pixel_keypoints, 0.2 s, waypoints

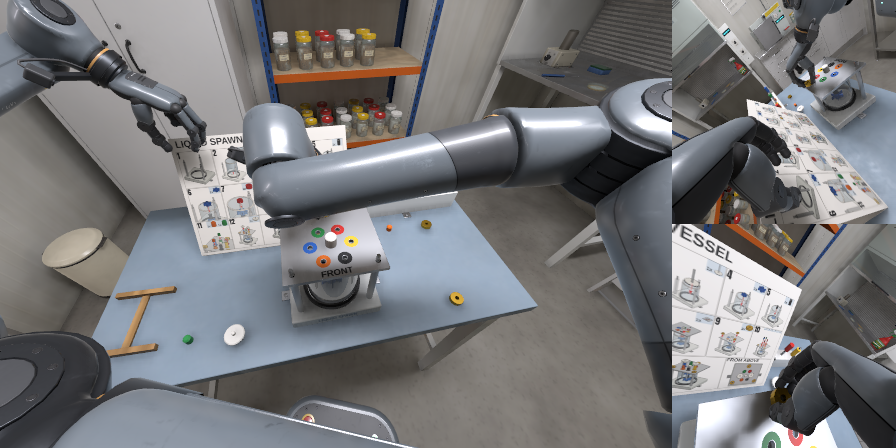R -28 -35 488, 2 68 73, 51 -64 58, 19, tips 17 27 123, 25 62 124, 6 64 125, -14 43 56. L -329 -169 501, 0 67 74, -99 12 -11, 40, tips 16 -18 123, 26 -75 125, 6 -75 125, -13 -40 67. Base. Head 10 48. Camera 541, 0 -67 -74

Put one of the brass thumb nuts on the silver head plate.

R483395503483477515492469488t504533487i499484494m500483492r500500500 L312286499328383499361378500t500501500i500500500m500500500r500500500 B500500500
